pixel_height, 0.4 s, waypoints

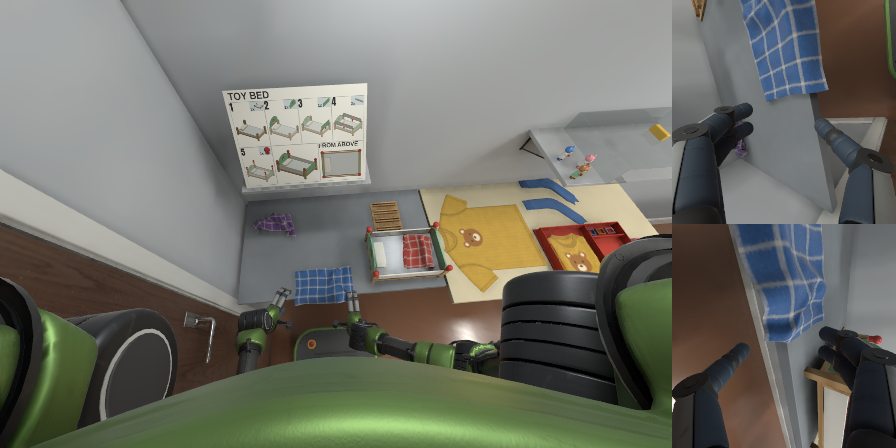R 61 1039 188, -8 58 81, 0 -81 58, 76, tips 0 -47 146, 12 46 147, -12 46 147. L -202 971 181, 24 71 66, -25 71 -66, 68, tips 0 43 145, 12 -42 147, -12 -42 147. Base. Camera 1064, 0 88 47, 100 0 0

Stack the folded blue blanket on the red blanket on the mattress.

R343302021501500500501t500500500i500500500m500500500 L283289119481559512501t500500500i500500500 B500500500
